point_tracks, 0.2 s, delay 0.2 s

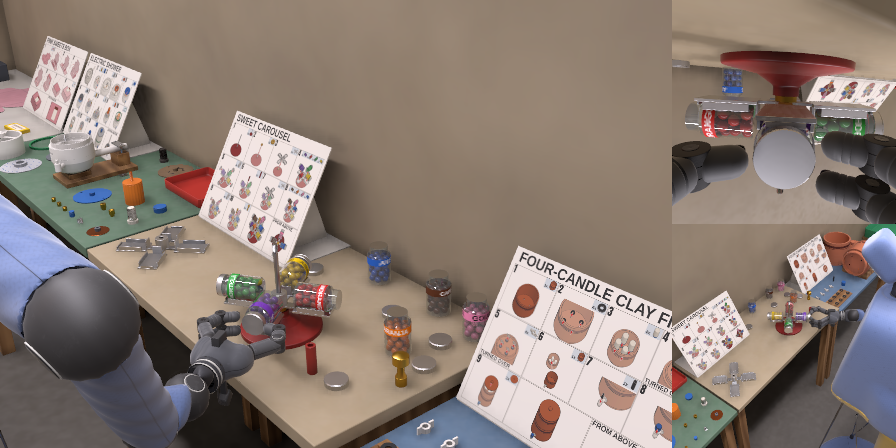R -156 189 1588, 33 -34 88, -94 -10 31, 49, tips 0 -37 160, 15 35 162, -15 34 160. Base. Camera 899, -5 -91 -41
0: (224.1, 353.9, 1.482)
1: (269.2, 325.9, 1.577)
2: (235.8, 321.1, 1.599)
3: (0.000, -0.037, 0.160)
4: (0.015, 0.035, 0.162)
5: (-0.015, 0.034, 0.160)
base: (0.000, 0.000, 0.000)

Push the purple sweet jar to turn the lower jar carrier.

0: (218.3, 349.7, 1.496)
1: (263.6, 322.3, 1.591)
2: (230.1, 317.4, 1.613)
3: (0.000, -0.036, 0.159)
4: (0.015, 0.036, 0.162)
5: (-0.015, 0.035, 0.161)
